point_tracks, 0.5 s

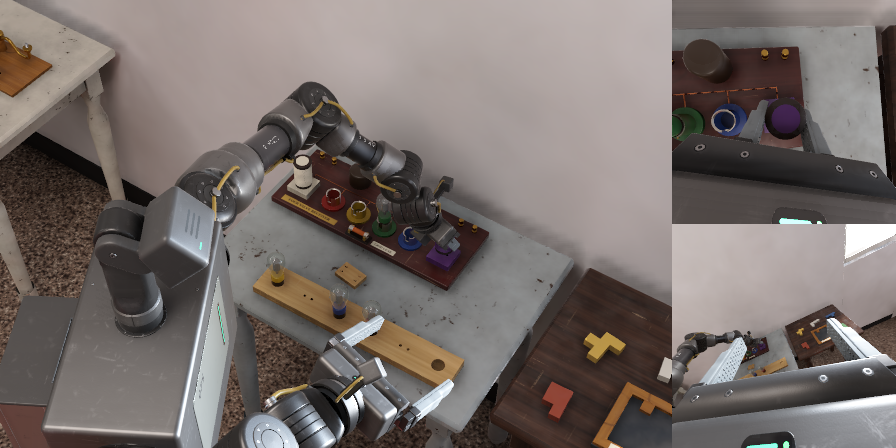R 90 166 1272, 66 -32 68, 69 62 -38, 110. L 238 30 2210, 40 32 86, 62 59 -51, 42. Base. Camera 1798, -1 -65 -76
0: (343.8, 398.3, 1.190)
1: (370.2, 322.1, 1.296)
2: (444.8, 391.6, 1.247)
10: (427.0, 219.0, 2.107)
11: (454.7, 245.6, 2.194)
12: (435.1, 228.4, 2.226)
base: (0.000, 0.000, 0.000)

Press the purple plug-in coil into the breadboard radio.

0: (343.8, 399.2, 1.190)
1: (370.2, 322.9, 1.296)
2: (444.9, 392.5, 1.246)
10: (427.1, 219.9, 2.110)
11: (453.9, 245.4, 2.198)
12: (436.2, 229.9, 2.227)
